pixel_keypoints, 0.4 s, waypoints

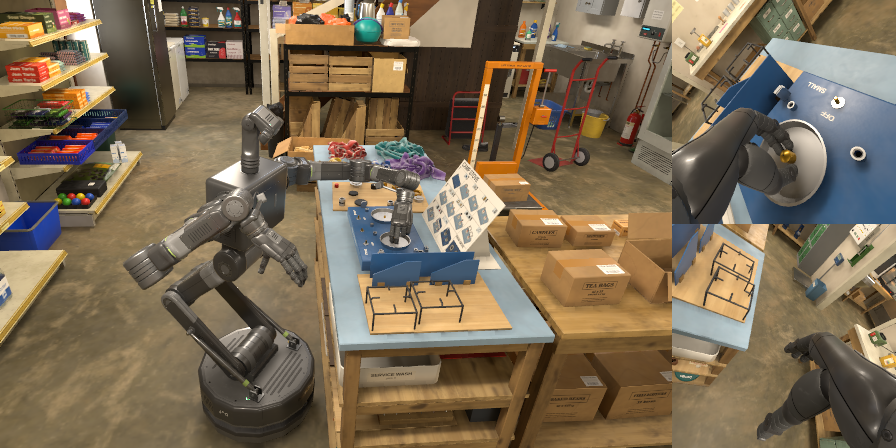R -142 131 1226, -3 87 49, 97 15 -21, 96, tips 15 -12 123, 21 106 124, 4 106 125, -13 107 122, -28 104 102. L 221 53 1739, -3 86 50, 23 -48 84, 19, tips 15 -30 124, 24 -64 125, 6 -64 125, -10 -41 60, -21 -39 55. Base. Camera 962, 3 -87 -49

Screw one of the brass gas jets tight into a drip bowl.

R444514500 L561478500553516500561525499t499501501i500499500m500499501r500501505l500500504 B500500500
